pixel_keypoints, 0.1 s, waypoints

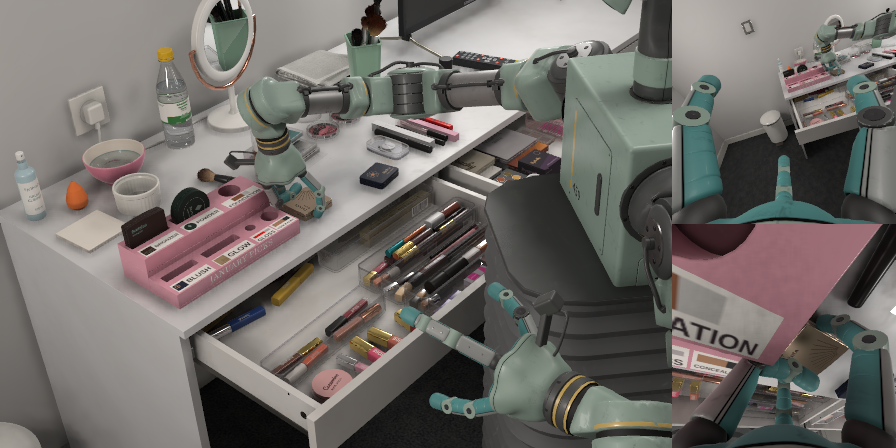R -84 -25 1758, 16 76 63, 65 -56 51, 69, tips 0 28 103, 43 25 147, -43 25 147. L 130 127 1055, -65 -32 69, 70 -59 40, 142, tips 0 82 147, 71 -41 147, -71 -41 147. Base. Camera 953, -6 -83 -55

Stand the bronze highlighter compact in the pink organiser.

R442402500441494503467464497t500500500i488493499m513493499 L699737500659601500565737500 B500500500
